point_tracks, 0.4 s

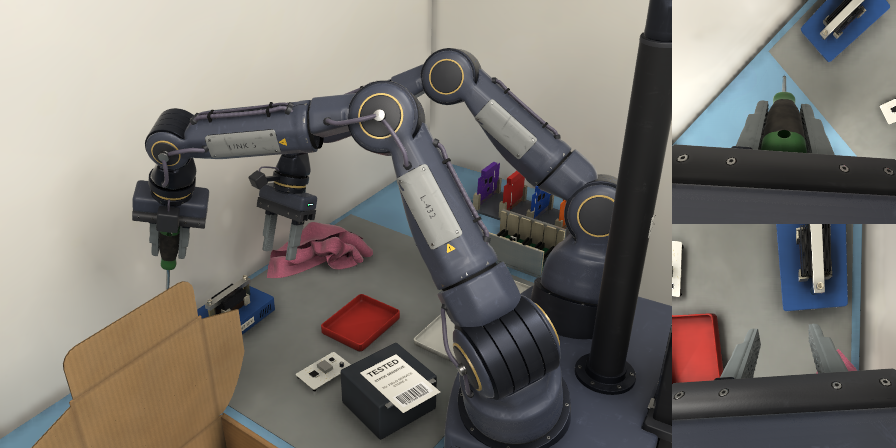R -111 49 1496, -17 95 25, -79 -28 55, 50. L -273 40 1250, -18 73 66, 98 12 14, 32. Base. Camera 939, -5 -86 -52
0: (287.9, 189.0, 1.467)
1: (292.1, 253.5, 1.477)
2: (265.4, 242.9, 1.516)
10: (170.7, 191.7, 1.171)
11: (184.2, 249.1, 1.253)
12: (152.1, 245.5, 1.246)
base: (0.000, 0.000, 0.000)

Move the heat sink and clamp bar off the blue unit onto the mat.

0: (243.6, 205.5, 1.445)
1: (247.1, 271.0, 1.453)
2: (221.2, 259.6, 1.492)
10: (169.5, 192.2, 1.167)
11: (173.2, 248.6, 1.248)
12: (160.7, 247.2, 1.245)
